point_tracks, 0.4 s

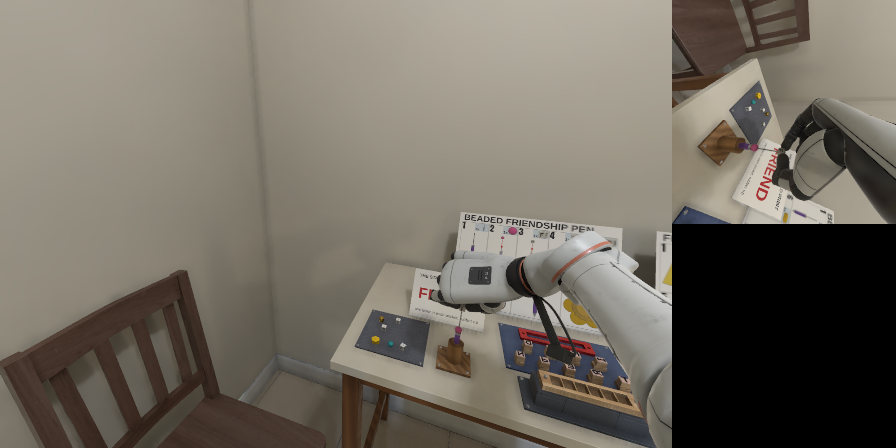R 285 184 655, 28 47 84, -92 -13 37, 0, tips 24 51 155, 26 80 157, 10 63 95, -14 59 84, -31 58 76. Base. Camera 540, 0 -95 -32
0: (466.7, 289.4, 0.554)
1: (466.0, 305.3, 0.651)
2: (456.4, 303.3, 0.659)
3: (0.024, 0.051, 0.155)
4: (0.026, 0.080, 0.157)
5: (0.010, 0.063, 0.095)
6: (-0.014, 0.059, 0.084)
7: (-0.031, 0.058, 0.076)
base: (0.000, 0.000, 0.000)

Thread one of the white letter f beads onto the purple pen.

0: (465.2, 301.5, 0.562)
1: (464.0, 315.3, 0.660)
2: (454.5, 313.3, 0.667)
3: (0.025, 0.053, 0.154)
4: (0.026, 0.077, 0.156)
5: (0.010, 0.063, 0.094)
7: (-0.030, 0.058, 0.076)
